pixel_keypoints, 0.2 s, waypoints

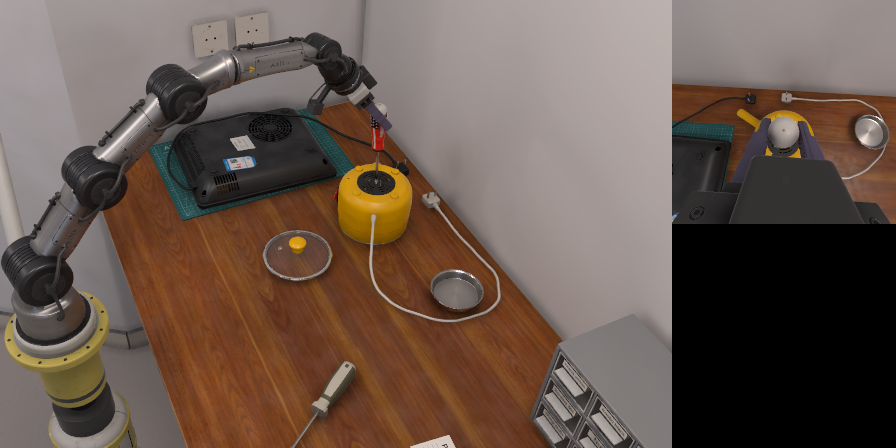R 92 -216 1537, 49 40 77, 41 67 -61, 33. Camera 1934, 3 -73 -69

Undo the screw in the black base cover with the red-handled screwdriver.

R512286509543336493544346505
